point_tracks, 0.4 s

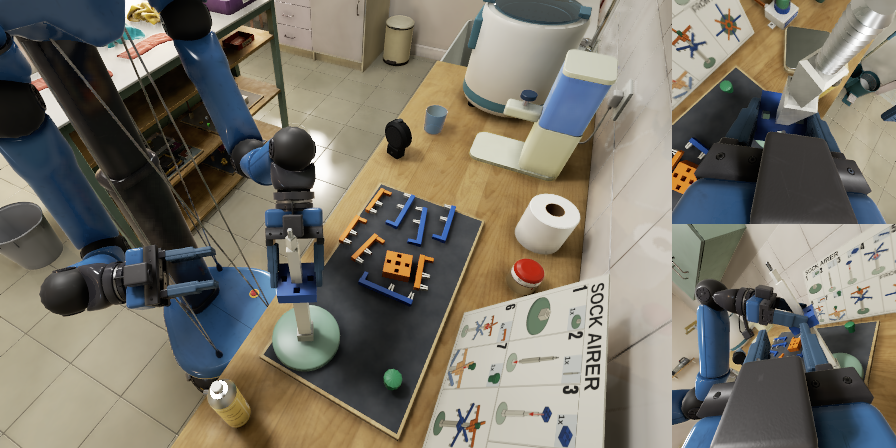R -212 73 615, 98 -16 7, 17 95 -27, 45. L -68 96 645, 3 100 8, -100 3 -2, 66. Base. Camera 1832, 0 -65 -76
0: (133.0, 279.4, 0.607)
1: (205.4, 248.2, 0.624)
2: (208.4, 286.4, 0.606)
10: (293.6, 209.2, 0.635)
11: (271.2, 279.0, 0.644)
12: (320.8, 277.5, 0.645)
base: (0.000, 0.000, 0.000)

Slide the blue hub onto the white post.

0: (132.9, 279.4, 0.607)
1: (205.2, 248.3, 0.624)
2: (208.3, 286.4, 0.606)
10: (293.7, 210.8, 0.637)
11: (265.6, 280.5, 0.646)
12: (326.6, 278.6, 0.648)
